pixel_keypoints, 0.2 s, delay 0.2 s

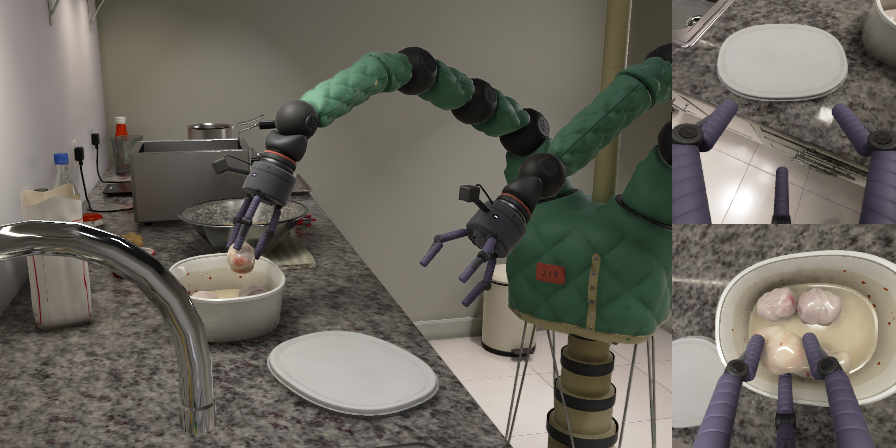R -162 38 1233, -38 91 -15, -75 -20 64, 43. L 179 92 1115, -67 71 -25, -72 -52 47, 95. Camera 466, -1 -97 -24

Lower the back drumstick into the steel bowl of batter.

R434429510417526514397515513 L658505500
